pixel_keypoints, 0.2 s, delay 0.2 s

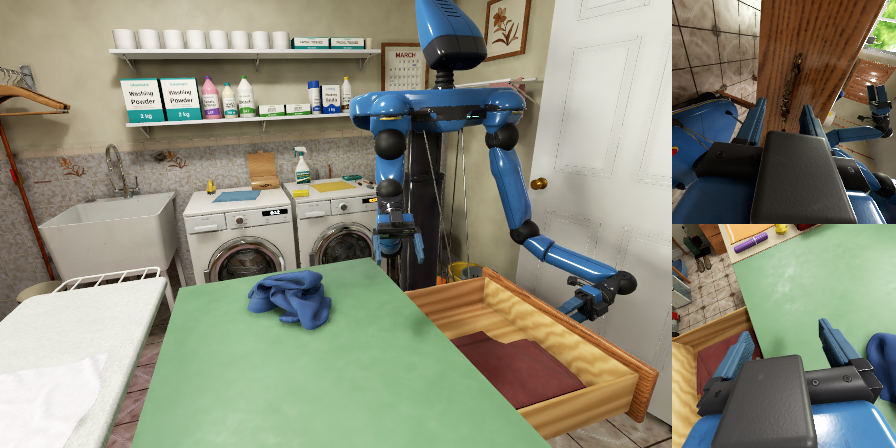R 159 85 848, 2 80 -60, -100 4 1, 94. L 695 287 1033, -88 47 -12, -39 -83 -39, 50. Base. Camera 697, -4 -95 -32

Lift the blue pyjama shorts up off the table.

R556492500 L758608501726624501729649501 B500500500
